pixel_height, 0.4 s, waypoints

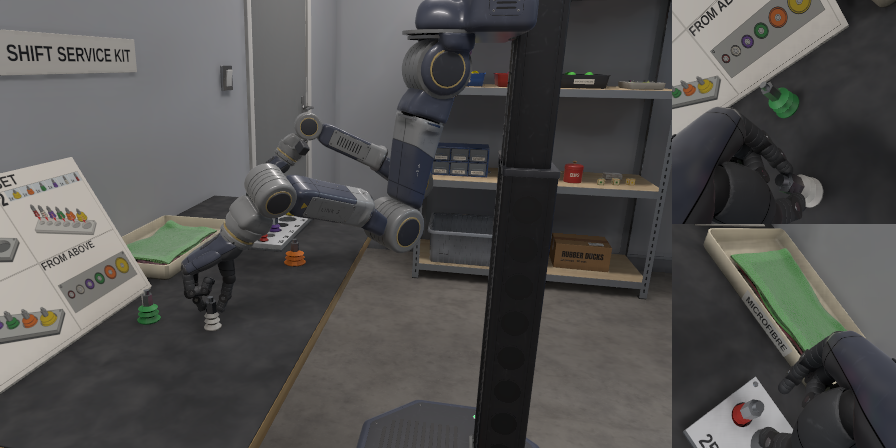R -176 355 1309, 0 100 0, -98 0 -20, 22, tips 15 21 124, 15 71 125, 7 46 66, -10 42 59, -22 40 53. L -213 402 863, 0 100 0, 100 0 -9, 8, tips 15 -31 125, 16 -63 126, 7 -43 74, -10 -40 66, -22 -39 60. Base. Camera 448, 0 28 96, 100 -1 0

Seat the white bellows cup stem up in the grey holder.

R280195111500510500502t500498501i500503500m500498508r500497505l501499506 L210302047500501500492t500489497i501512497m500500498r500500498l501499498 B500500500
